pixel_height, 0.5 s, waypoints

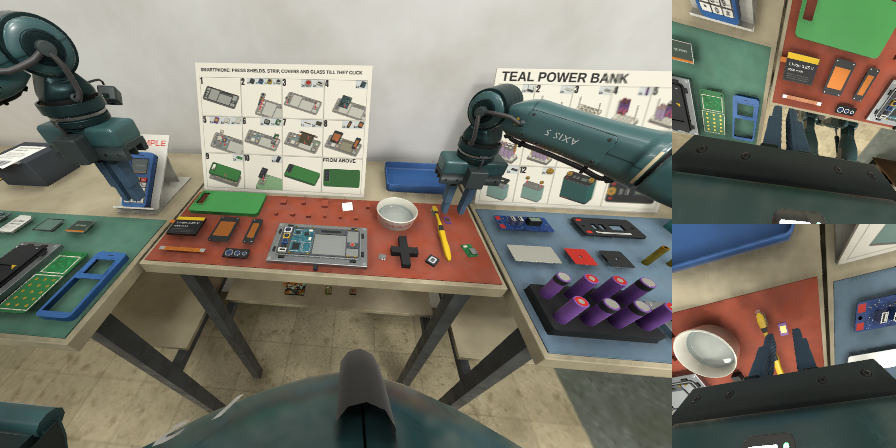R 256 346 426, 0 100 0, 100 0 -8, 24. L -353 254 354, 0 100 -1, 100 0 -8, 8. Base. Camera 386, 0 68 73, 100 0 0

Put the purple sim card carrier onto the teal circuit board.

R450211027500501500493 L131191131500500500501 B500500500
